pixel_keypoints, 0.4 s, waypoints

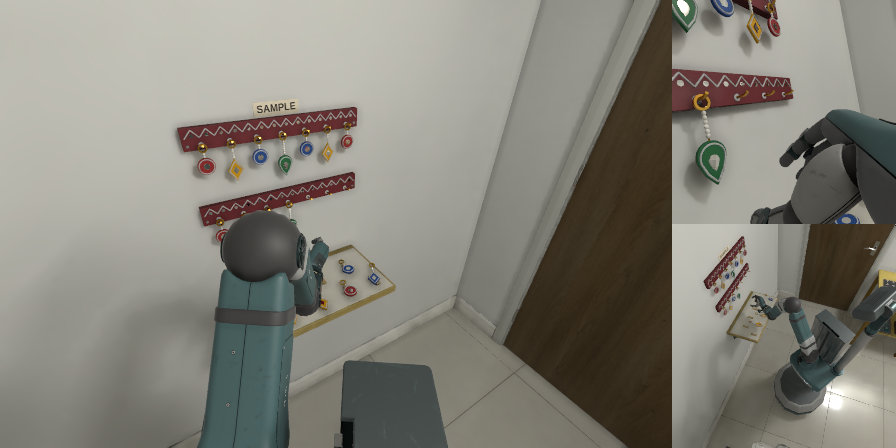R -90 77 916, -42 -6 90, 70 -66 28, 33, tips 15 13 124, 15 80 125, 7 44 74. Base. Head -86 32. Camera 1511, 0 -85 -53

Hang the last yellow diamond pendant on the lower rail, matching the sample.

R491544481472571471486550488t500500500i500500500m500500500 B500500500 E501500
